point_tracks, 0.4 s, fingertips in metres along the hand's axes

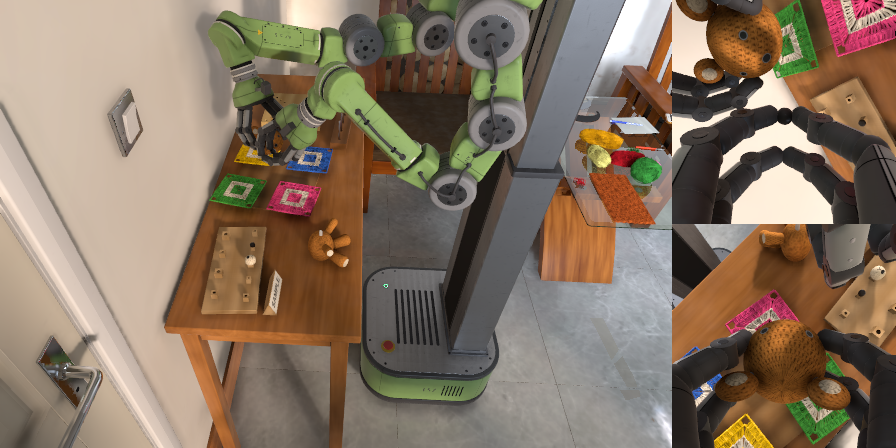R -164 -205 1155, 29 88 38, -74 46 -49, 48, tips 19 -31 146, 18 33 146, -18 32 145, -18 -30 146. L -150 -161 1071, -63 40 67, 57 82 4, 9, tips 18 12 146, 18 -12 146, -18 -7 145, -18 6 144. Base. Camera 1643, 2 -72 -70
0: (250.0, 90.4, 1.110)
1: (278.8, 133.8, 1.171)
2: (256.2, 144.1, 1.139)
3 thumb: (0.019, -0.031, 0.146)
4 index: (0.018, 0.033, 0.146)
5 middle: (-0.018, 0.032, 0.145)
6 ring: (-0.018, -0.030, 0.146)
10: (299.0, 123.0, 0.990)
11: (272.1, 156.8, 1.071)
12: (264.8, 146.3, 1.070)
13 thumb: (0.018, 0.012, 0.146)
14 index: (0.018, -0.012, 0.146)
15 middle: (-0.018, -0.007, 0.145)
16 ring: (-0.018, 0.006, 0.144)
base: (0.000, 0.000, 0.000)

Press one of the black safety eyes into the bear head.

0: (249.9, 90.4, 1.110)
1: (276.3, 134.9, 1.168)
2: (258.8, 142.9, 1.142)
3 thumb: (0.018, 0.015, 0.118)
4 index: (0.021, -0.029, 0.105)
5 middle: (-0.015, -0.029, 0.106)
6 ring: (-0.015, 0.029, 0.105)
10: (323.5, 106.9, 1.022)
11: (287.7, 133.9, 1.096)
12: (283.2, 126.2, 1.092)
13 thumb: (0.018, 0.007, 0.144)
14 index: (0.018, -0.004, 0.143)
15 middle: (-0.018, -0.005, 0.143)
16 ring: (-0.018, 0.003, 0.143)
